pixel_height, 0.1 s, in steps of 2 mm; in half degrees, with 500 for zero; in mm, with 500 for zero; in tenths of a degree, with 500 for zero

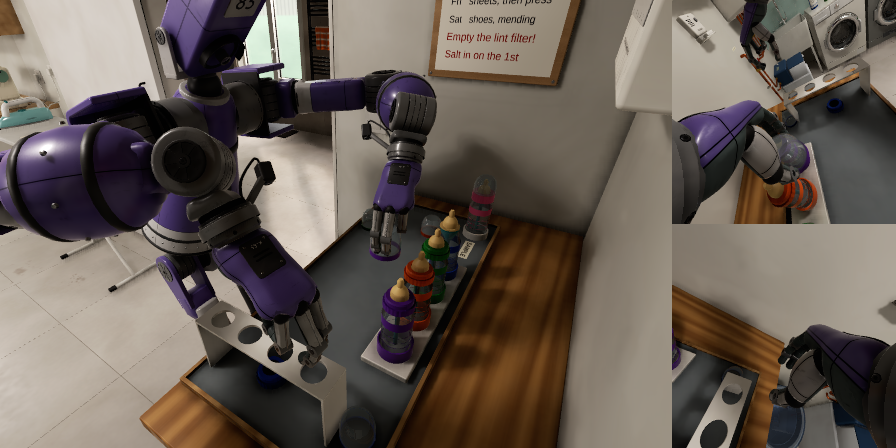R -59 335 288, 1 100 0, 74 -1 -68, 42, tips 15 18 124, 24 75 125, 7 75 125, -10 40 66. L 82 367 539, -1 100 1, 31 0 95, 49, tips 15 -16 124, 24 -79 125, 6 -80 125, -10 -43 56. Base. Camera 1477, -1 53 85, 100 2 0

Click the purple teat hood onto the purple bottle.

R292336570500500500500t500500500i500500500m500500500r500500500 L397249561499500499485t502471493i498516497m500515496r500500500 B500500500
